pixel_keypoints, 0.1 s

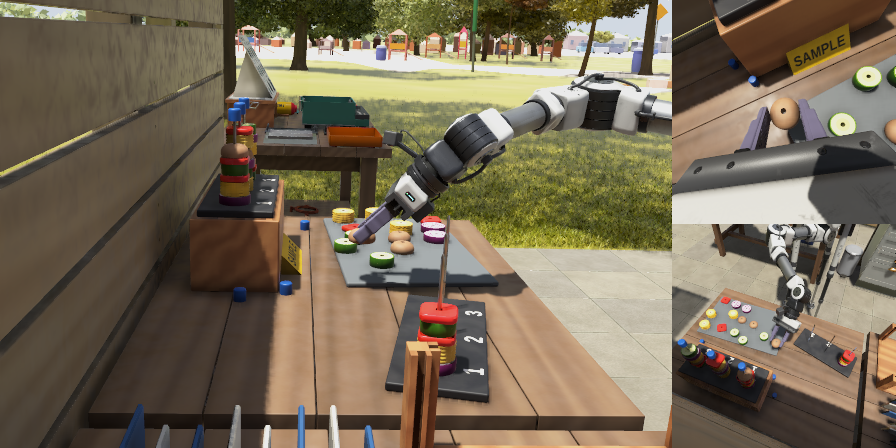R 46 11 1145, -72 62 31, 19 -26 95, 40. Base. Camera 403, 3 -96 -26

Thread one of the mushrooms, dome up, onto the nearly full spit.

R588420474529500476534487474 B500500500
